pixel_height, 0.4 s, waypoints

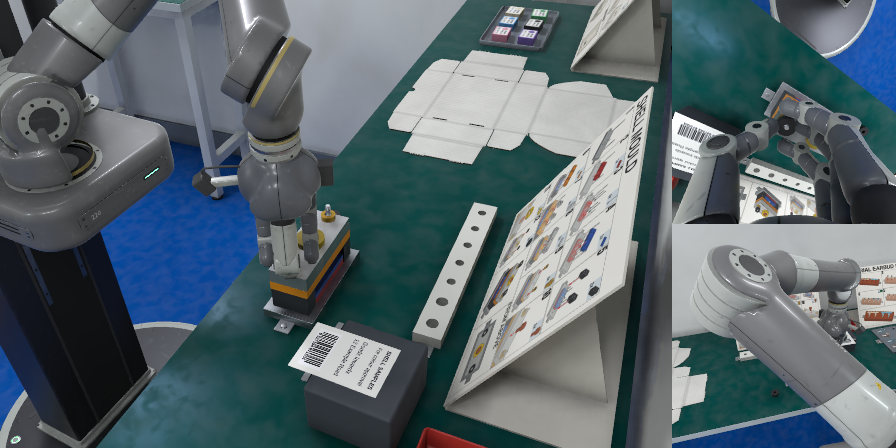R -89 558 650, -1 100 8, -7 -8 99, 20, tips 0 -19 174, 30 3 172, 0 24 179, -30 2 172. Camera 670, -3 61 79, 100 5 0

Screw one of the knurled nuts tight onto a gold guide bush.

R287252113501531499485t500518492i500505502m500479493r500504501
